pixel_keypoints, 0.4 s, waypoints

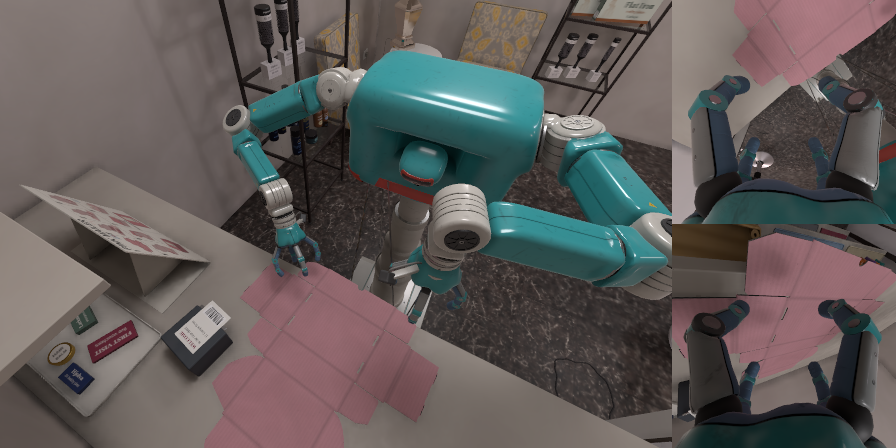R -104 116 874, 25 91 34, 38 23 -90, 95, tips 0 -54 123, 54 0 123, 0 54 123, -54 0 123. L 158 125 568, -1 62 79, -90 -35 27, 95, tips 0 54 123, 54 0 124, 0 -54 124, -54 0 124. Base. Camera 1696, 1 -62 -79

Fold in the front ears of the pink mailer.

R451509522457555524469578518t500500500i500500500m500500500r500500500 L602548500554580501616620499i501500500m500499500r499500500
